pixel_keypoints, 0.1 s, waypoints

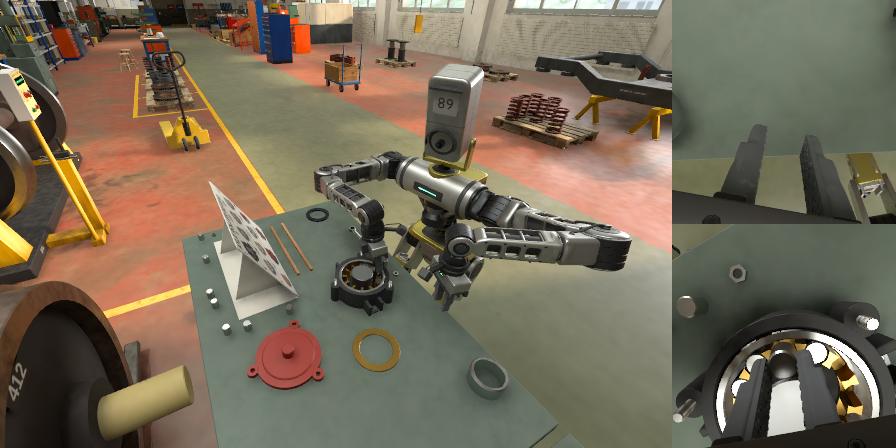R 132 132 994, 17 78 60, 22 56 -80, 21. L 284 208 831, -1 82 57, -19 -56 80, 28. Base. Camera 774, 0 -82 -58

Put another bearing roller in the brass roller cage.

R536524511538561507541571515 L614564500600604500608624500 B500500500
